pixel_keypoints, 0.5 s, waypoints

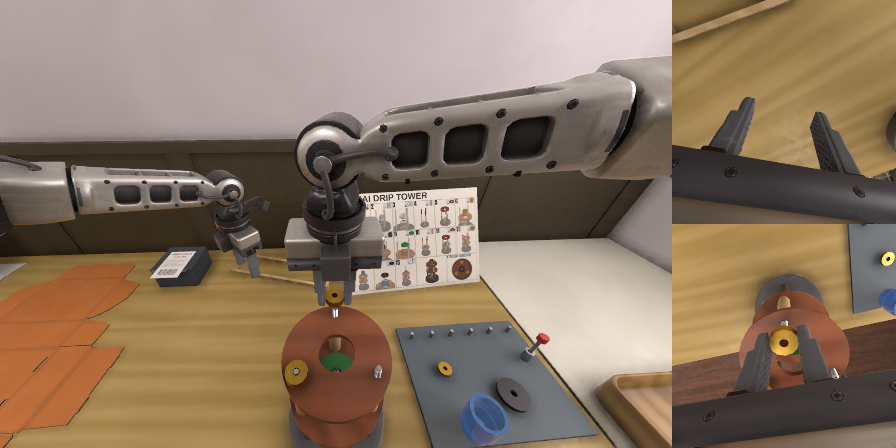R -2 104 328, 0 83 55, 100 -2 3, 27. L -219 104 555, 0 84 55, 74 37 -57, 58. Base. Camera 551, 0 -84 -54

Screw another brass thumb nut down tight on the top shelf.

R497524545485619534511618533 L399501501420572500404550500 B500500500
